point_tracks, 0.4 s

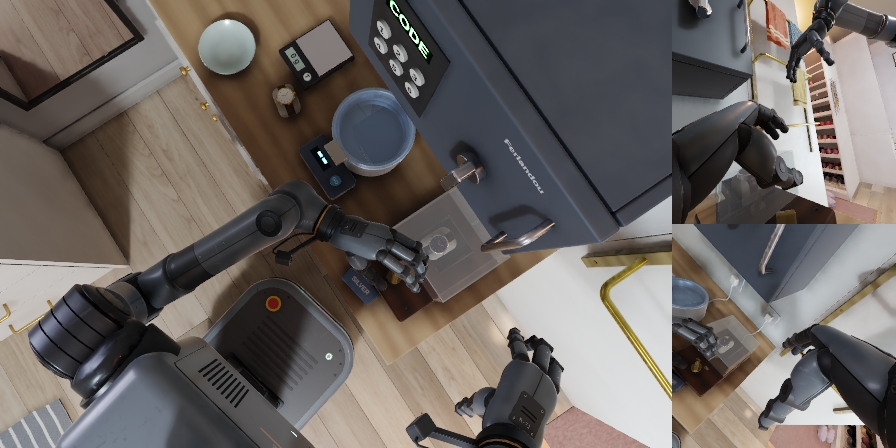R 205 195 683, 0 10 100, 68 -73 7, 96, tips 17 -13 122, 29 106 123, 6 107 125, -18 107 121. L 103 97 884, 60 69 41, -66 14 74, 62, tips 17 -8 124, 27 -86 125, 6 -86 125, -16 -86 121. Camera 1906, 0 -10 -100
0: (526.0, 394.2, 0.563)
1: (462.8, 407.0, 0.679)
2: (521.7, 340.2, 0.687)
3: (0.017, -0.013, 0.122)
4: (0.029, 0.106, 0.123)
5: (0.006, 0.107, 0.125)
6: (-0.018, 0.107, 0.121)
10: (354.6, 231.7, 0.835)
11: (378.6, 281.8, 0.914)
12: (415.0, 279.0, 0.854)
13: (0.017, -0.008, 0.124)
14: (0.027, -0.086, 0.125)
15: (0.006, -0.086, 0.125)
16: (-0.016, -0.086, 0.121)

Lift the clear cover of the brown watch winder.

0: (525.6, 393.8, 0.563)
1: (462.5, 406.7, 0.679)
2: (521.4, 339.8, 0.687)
10: (357.1, 236.3, 0.839)
11: (380.8, 285.7, 0.918)
12: (417.2, 283.4, 0.857)
13: (0.017, -0.007, 0.124)
